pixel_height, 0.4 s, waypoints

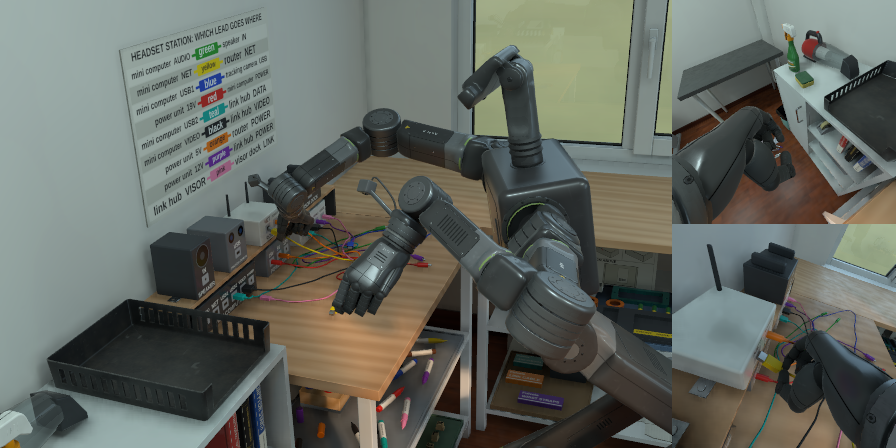R -178 799 1859, -34 93 16, 45 1 89, 0, tips 18 40 106, 19 53 108, 7 45 63, -10 43 56, -22 42 51. L -14 639 1179, -34 91 23, 57 0 82, 7, tips 17 -31 107, 18 -62 108, 6 -43 74, -10 -40 66, -22 -39 60. Base. Camera 907, -2 38 92, 100 6 0

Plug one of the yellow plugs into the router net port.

R283238110500500500501t505527477i507474477m500499501r500500500l500500500 L348307268500500500499t500500500i500500500m500500500r500500500l500500500 B500500500
